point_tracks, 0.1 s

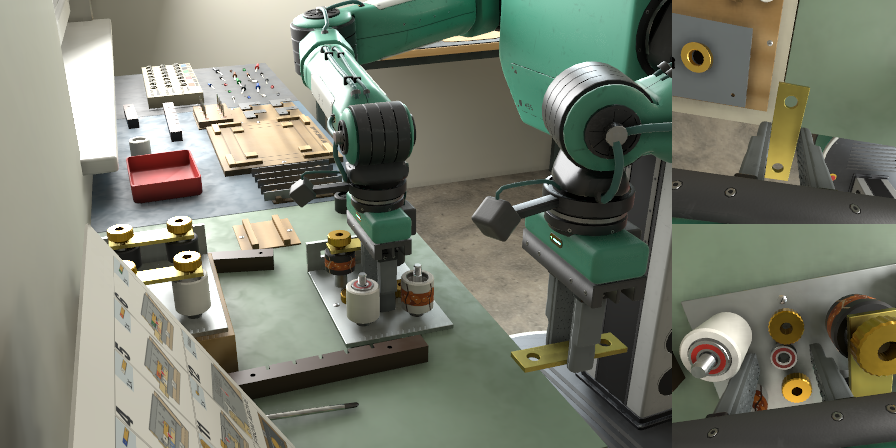R 55 84 962, 4 91 41, -28 -39 88, 50. L 205 107 661, 3 91 42, -27 -39 88, 25. Base. Camera 504, -3 -91 -42
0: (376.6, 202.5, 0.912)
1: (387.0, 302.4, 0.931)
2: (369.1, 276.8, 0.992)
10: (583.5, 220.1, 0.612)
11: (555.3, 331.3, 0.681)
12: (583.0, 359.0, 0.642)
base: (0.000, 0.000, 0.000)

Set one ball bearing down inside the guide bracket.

0: (376.6, 193.4, 0.907)
1: (387.1, 294.0, 0.926)
2: (369.0, 268.9, 0.987)
10: (583.6, 219.8, 0.611)
11: (557.7, 333.6, 0.677)
12: (580.4, 356.1, 0.645)
